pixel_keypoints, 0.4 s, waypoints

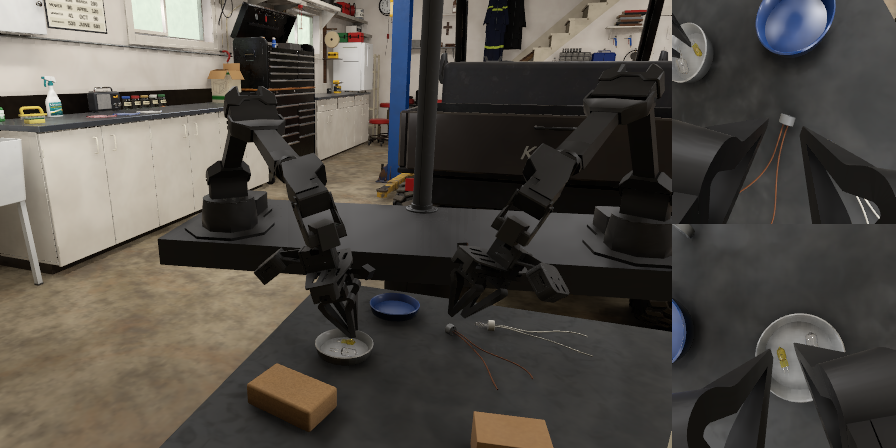R 21 157 750, 27 94 22, -17 27 -95, 21. L 199 139 785, -44 85 31, 77 17 61, 31. Camera 1201, 0 -96 -29

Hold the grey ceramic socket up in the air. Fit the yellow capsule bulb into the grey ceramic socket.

R489559511512656512510675512 L652559502626650508606650515
